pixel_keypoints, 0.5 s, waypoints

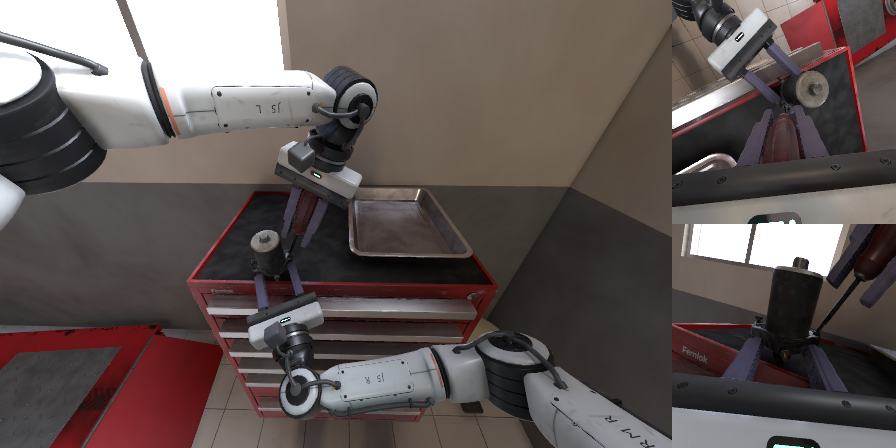R -143 86 510, -36 -66 66, 93 -29 23, 55. L -78 22 446, -36 72 59, -89 -45 0, 32. Camera 388, 0 -83 -56

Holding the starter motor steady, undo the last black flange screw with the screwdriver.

R448623496422559499451545492 L479447516457521497466518529
